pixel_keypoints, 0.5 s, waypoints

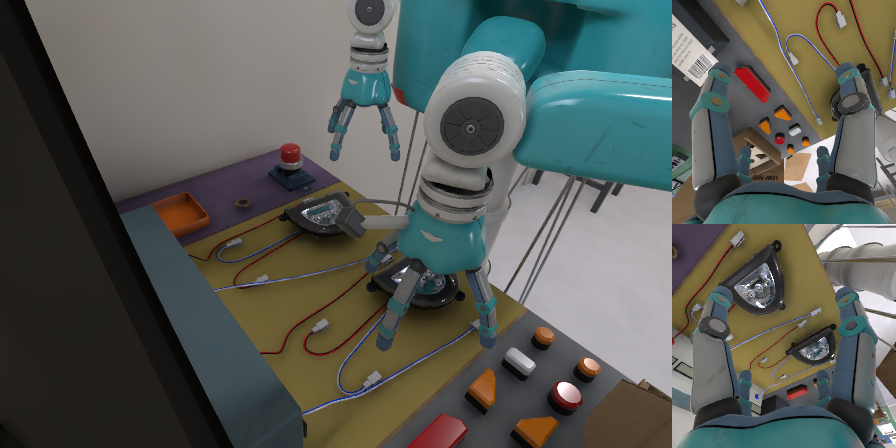R 47 -149 691, -3 78 63, 74 44 -51, 126, tips 0 -73 123, 72 0 123, 0 72 123, -72 0 123. L 97 80 422, -3 78 63, -74 -44 51, 126, tips 0 73 123, 73 0 123, 0 -73 123, -73 0 123. Base. Camera 1403, 3 -78 -63

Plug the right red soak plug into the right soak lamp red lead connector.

R529272499 L533554594495599596556744554 B500500500
